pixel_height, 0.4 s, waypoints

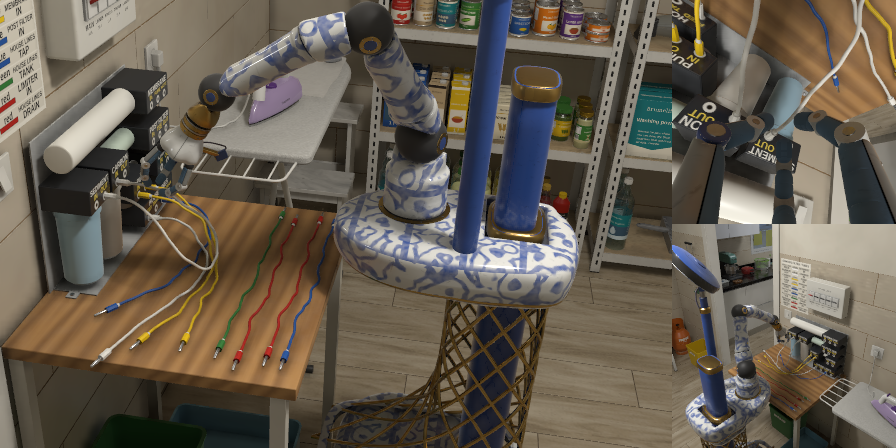R -335 825 1652, -52 85 8, -13 2 -99, 24, tips 0 -20 147, 17 10 147, -17 10 146. Base. Camera 1075, 2 48 88, 100 -4 0

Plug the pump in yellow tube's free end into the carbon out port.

R157247168499486459501t500500500i501500500m499500500 B500500500
